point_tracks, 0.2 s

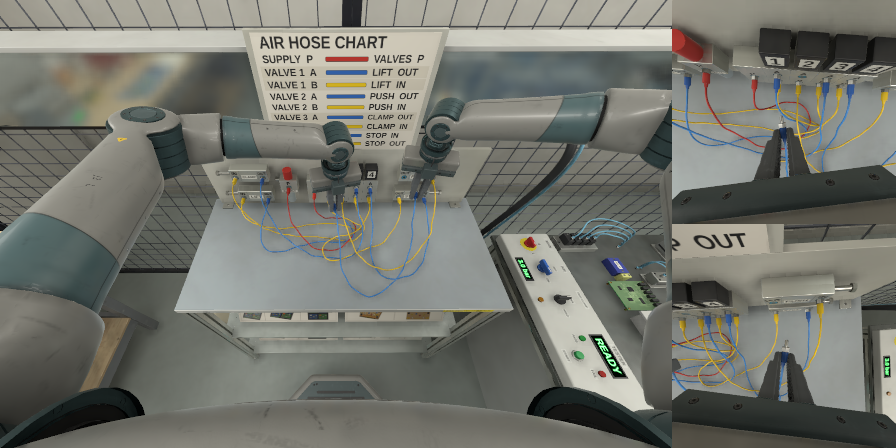R 239 -87 749, 4 49 87, 98 17 -14, 11. L -4 -54 781, -1 49 87, 97 -19 12, 11. Base. Head 0 53. Camera 739, 0 -60 -80
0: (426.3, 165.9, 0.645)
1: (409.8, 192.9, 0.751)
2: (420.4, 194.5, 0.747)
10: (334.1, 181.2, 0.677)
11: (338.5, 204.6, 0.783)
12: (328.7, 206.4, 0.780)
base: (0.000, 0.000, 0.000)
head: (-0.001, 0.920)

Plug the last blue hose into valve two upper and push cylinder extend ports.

0: (420.1, 157.7, 0.675)
1: (405.8, 185.1, 0.780)
2: (412.4, 185.3, 0.779)
10: (340.8, 171.4, 0.710)
11: (343.5, 195.6, 0.815)
12: (337.2, 195.9, 0.815)
